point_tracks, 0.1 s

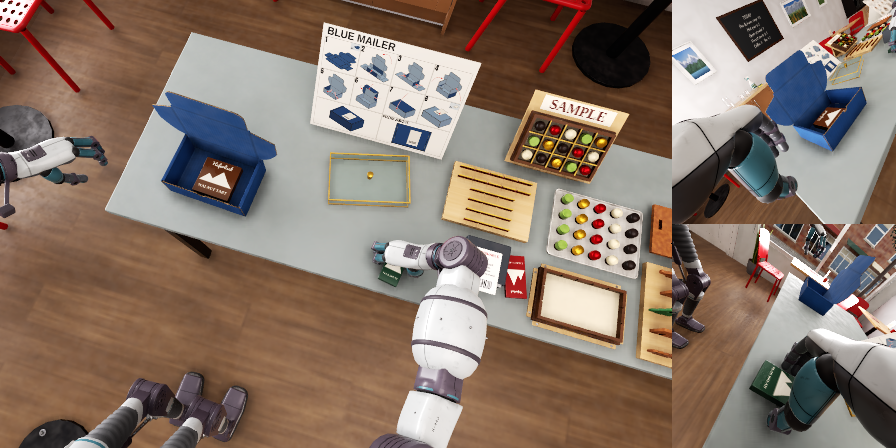R 165 115 1134, -2 29 96, -91 -41 10, 75, tips 22 10 153, 30 105 155, 6 106 154. L -622 -141 1035, 16 11 98, -71 71 4, 45, tips 22 -25 153, 30 -90 154, 6 -91 154. Base. Camera 1936, 2 -29 -96
0: (402.5, 255.0, 1.020)
1: (410.5, 271.7, 1.129)
2: (379.0, 257.4, 1.139)
3: (0.022, 0.010, 0.153)
4: (0.030, 0.105, 0.155)
5: (0.006, 0.106, 0.154)
10: (48.9, 154.3, 0.918)
11: (80.3, 176.5, 1.037)
12: (97.9, 158.2, 1.034)
13: (0.022, -0.025, 0.153)
14: (0.030, -0.090, 0.154)
15: (0.006, -0.091, 0.154)
base: (0.000, 0.000, 0.000)

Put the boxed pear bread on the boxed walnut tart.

0: (402.5, 255.0, 1.020)
1: (409.9, 271.4, 1.129)
2: (379.6, 257.7, 1.139)
3: (0.022, 0.013, 0.153)
4: (0.030, 0.102, 0.155)
5: (0.006, 0.102, 0.154)
10: (48.9, 154.4, 0.918)
11: (80.4, 176.5, 1.037)
12: (97.9, 158.3, 1.034)
